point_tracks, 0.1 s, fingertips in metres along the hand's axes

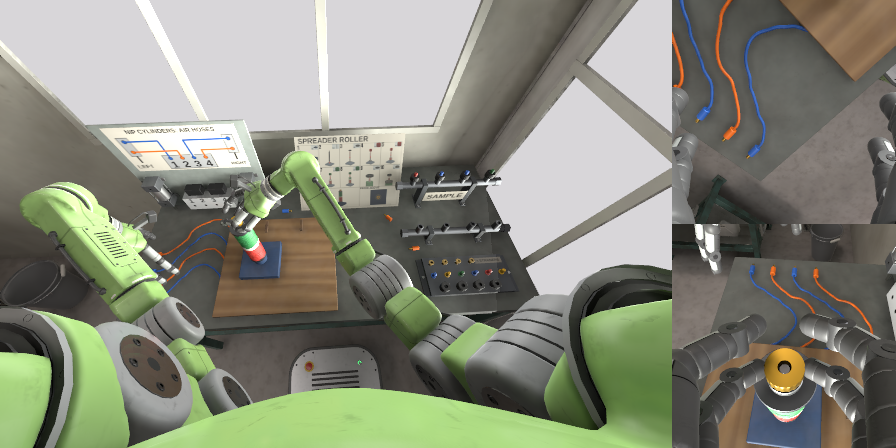R -283 -16 652, -80 43 42, -18 -84 52, 22, tips 19 -19 147, 18 19 147, -18 21 147, -18 -21 147. L -494 92 663, 4 49 87, 71 60 -37, 126, tips 18 74 147, 18 -74 147, -18 -74 147, -18 74 147. Base. Camera 855, 0 -53 -85
0: (260.3, 195.8, 0.602)
1: (230.2, 223.4, 0.641)
2: (231.0, 210.6, 0.663)
3 thumb: (0.019, -0.019, 0.147)
4 index: (0.018, 0.019, 0.147)
5 middle: (-0.018, 0.021, 0.147)
6 ring: (-0.018, -0.021, 0.147)
10: (119.5, 237.5, 0.559)
11: (167.2, 274.7, 0.636)
12: (144.4, 239.9, 0.690)
13 thumb: (0.018, 0.074, 0.147)
14 index: (0.018, -0.074, 0.147)
15 middle: (-0.018, -0.074, 0.147)
16 ring: (-0.018, 0.074, 0.147)
base: (0.000, 0.000, 0.000)

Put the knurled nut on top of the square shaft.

0: (260.3, 196.1, 0.603)
1: (230.2, 225.2, 0.640)
2: (231.2, 209.6, 0.667)
3 thumb: (0.019, -0.025, 0.147)
4 index: (0.018, 0.022, 0.147)
5 middle: (-0.018, 0.024, 0.146)
6 ring: (-0.018, -0.024, 0.146)
10: (119.6, 237.4, 0.559)
11: (167.2, 274.5, 0.636)
12: (144.4, 239.8, 0.691)
